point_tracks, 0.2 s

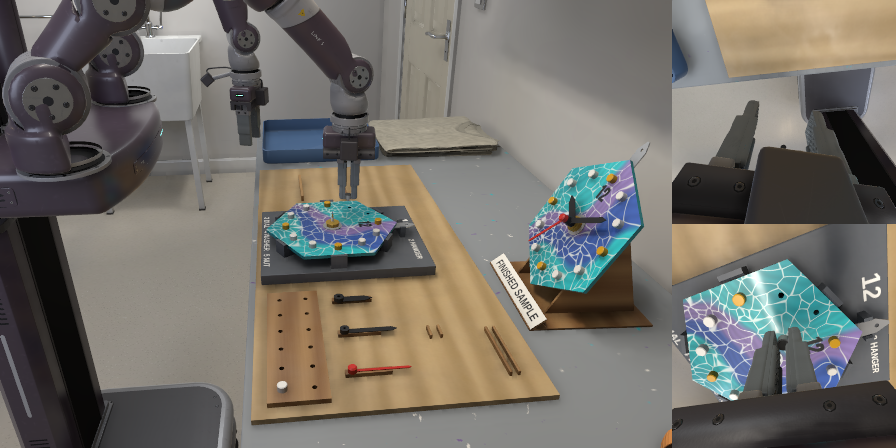R 24 -64 1050, -1 89 46, 100 2 -2, 11. L -201 -206 1276, -1 89 46, -19 45 -87, 51. Base. Camera 530, 0 -89 -46
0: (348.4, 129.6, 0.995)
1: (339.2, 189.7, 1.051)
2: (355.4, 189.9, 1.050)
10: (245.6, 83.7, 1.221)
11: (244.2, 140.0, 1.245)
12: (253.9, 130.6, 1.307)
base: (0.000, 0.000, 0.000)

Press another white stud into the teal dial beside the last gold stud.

0: (349.8, 132.9, 1.031)
1: (343.8, 190.7, 1.087)
2: (353.8, 190.8, 1.086)
10: (245.6, 83.8, 1.221)
11: (244.2, 140.0, 1.245)
12: (253.9, 130.7, 1.307)
